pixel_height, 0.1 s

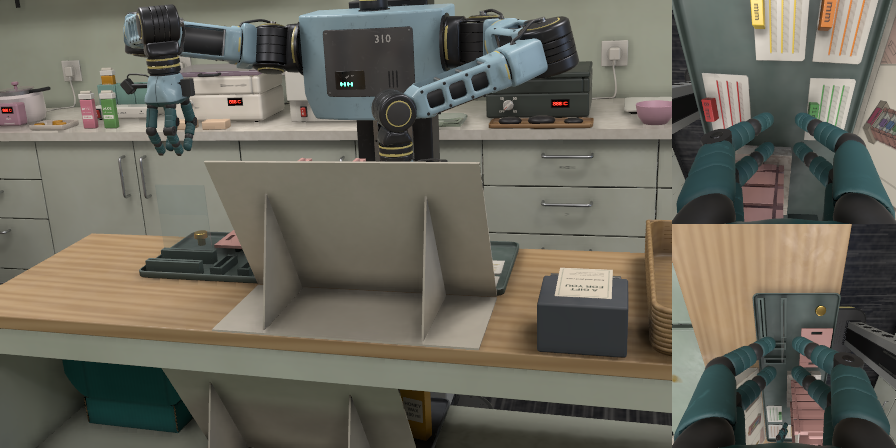R -324 321 1577, 0 100 0, 30 0 95, 16, tips 19 -16 131, 19 16 131, -19 16 131, -19 -17 131. L 81 486 1474, 0 100 1, -28 1 -96, 21, tips 19 19 131, 19 -19 131, -19 -19 131, -19 19 131. Base. Camera 555, -2 30 95, 100 7 0

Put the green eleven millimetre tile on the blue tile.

R173145234500500500499t500499500i500500500m500500500r500499499 L394242062498500500501t500500500i500500500m500500500r500500500 B500500500
